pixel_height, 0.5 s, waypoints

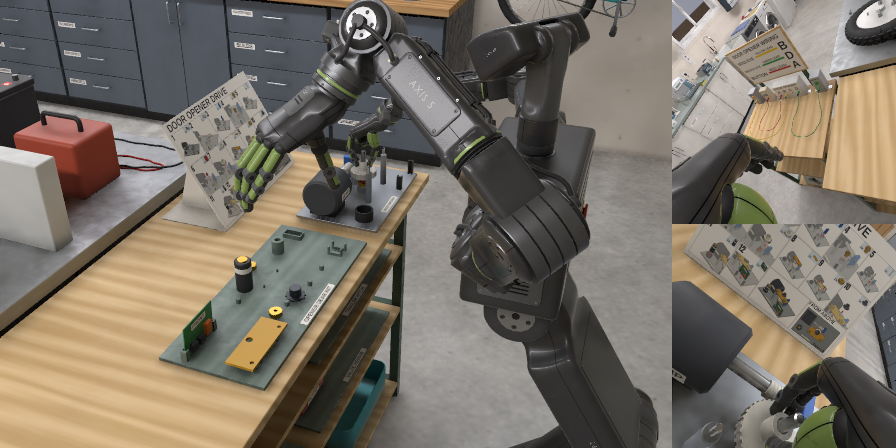R 63 840 1740, 0 100 0, -92 0 38, 17, tips 15 30 124, 24 62 125, 6 63 126, -10 43 56, -22 42 51. L -64 431 818, 0 100 -1, 95 0 30, 96, tips 15 12 123, 21 -106 124, 4 -106 125, -13 -107 122, -28 -104 102. Base. Camera 939, -1 51 86, 100 1 0

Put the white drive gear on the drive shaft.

R362160099500499500511t500495500i500505500m500505500r500499500l501499501 B500500500
